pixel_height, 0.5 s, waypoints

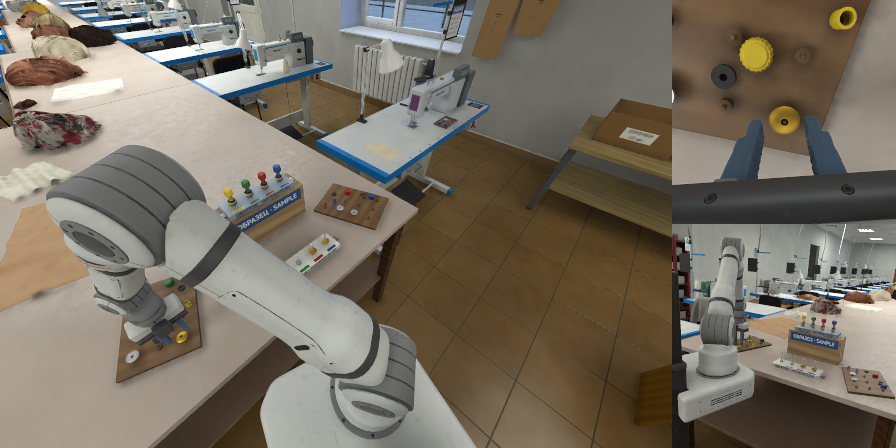R -422 681 244, 1 100 0, 71 -1 71, 36. Base. Camera 730, 0 73 69, 100 0 0

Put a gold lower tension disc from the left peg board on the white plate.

R179335032 B500500500
